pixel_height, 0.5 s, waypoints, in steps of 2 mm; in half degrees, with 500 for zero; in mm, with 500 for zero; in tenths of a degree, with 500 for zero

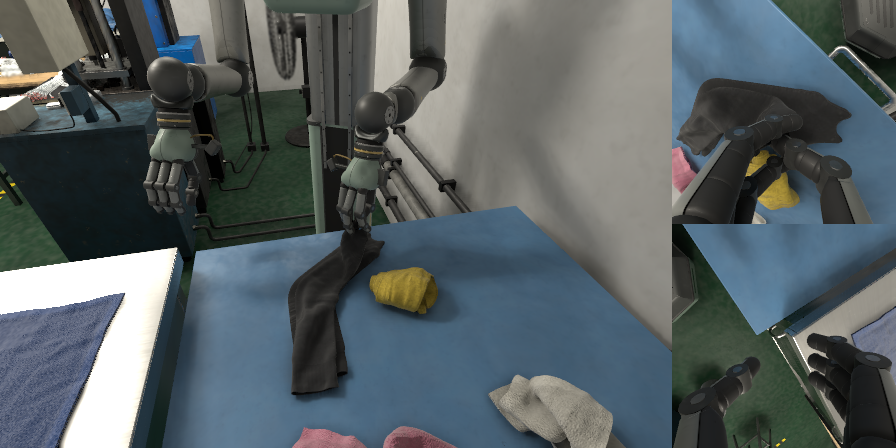R -326 396 582, -7 93 -37, -18 -37 -91, 50, tips 0 -35 145, 23 32 146, 0 33 147, -23 33 146. L 36 465 583, -14 94 -32, 66 33 67, 0, tips 0 -3 140, 23 8 141, 0 -16 149, -23 11 141. Base. Camera 1378, -1 62 78, 100 2 0

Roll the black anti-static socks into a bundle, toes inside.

R180201491500500500501t500499500i500501500m500500500r500500500 L361229446507503495501t500488492i500500500m500523491r500500500 B500500500
